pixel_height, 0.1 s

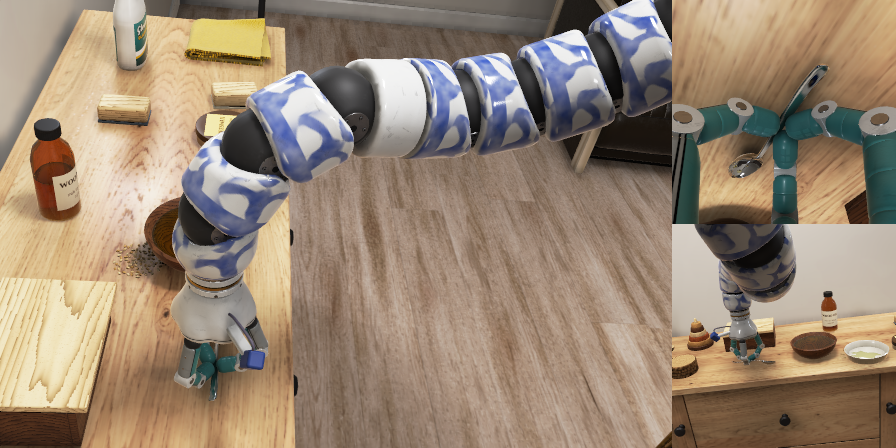R -61 673 522, 0 100 0, -100 0 -5, 5, tips 0 -12 132, 8 6 131, -8 6 131. Camera 688, 8 64 77, 99 -13 0

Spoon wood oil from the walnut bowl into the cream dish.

R211368014500500500497t500500500i499499499m500499499
